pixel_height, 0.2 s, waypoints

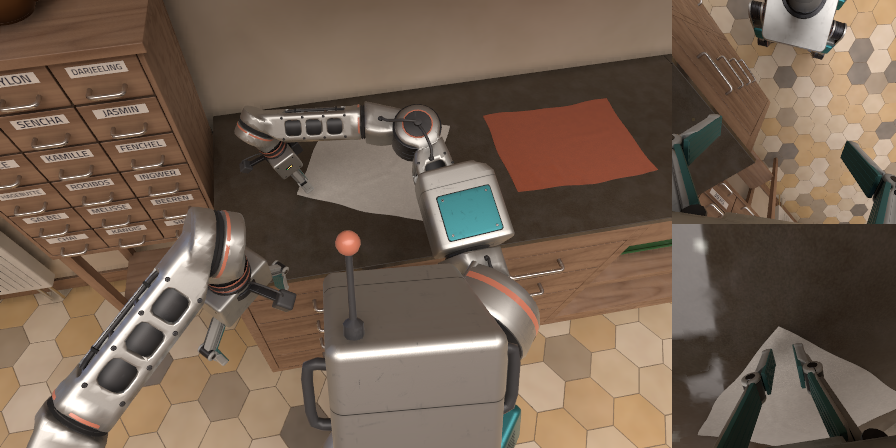R -113 906 735, 30 94 17, -50 0 87, 26. L -164 709 271, 0 100 0, -58 0 -81, 144. Camera 942, -3 83 55, 100 3 0

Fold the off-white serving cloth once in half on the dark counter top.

R303183028500500500500 L252321233
